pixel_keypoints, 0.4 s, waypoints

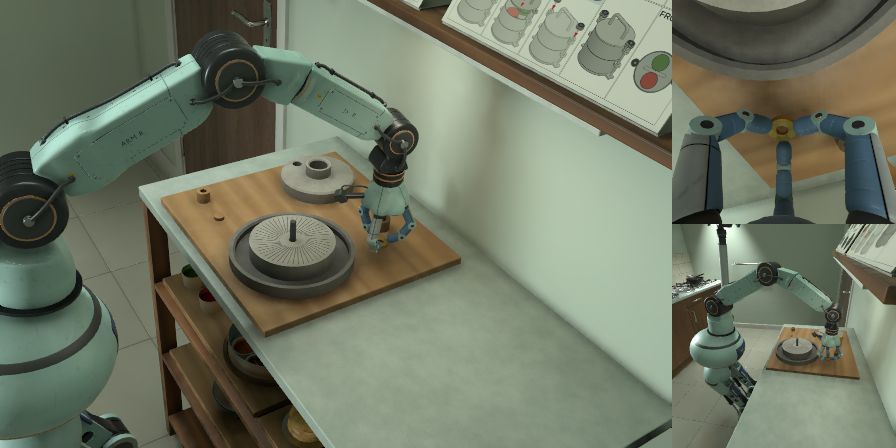R 90 37 1539, -6 81 58, 37 -52 77, 26, tips 0 -23 132, 17 10 132, -18 10 132. Base. Camera 1803, 6 -82 -57

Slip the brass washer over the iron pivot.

R510421467502504472510493465t500504498i495497497m505496497
